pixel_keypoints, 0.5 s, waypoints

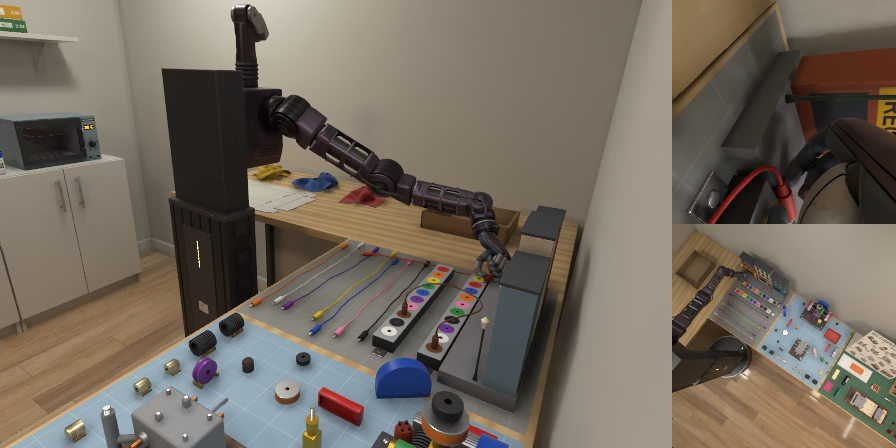R 369 138 991, -47 87 -16, 71 26 -66, 8, tips 14 25 90, 15 54 91, 6 37 62, -8 34 56, -17 33 50. Base. Camera 490, 3 -94 -35

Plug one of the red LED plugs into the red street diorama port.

R669521502645582500653587504t500504501i501493500m500500500r500500499l500500500 B500500500
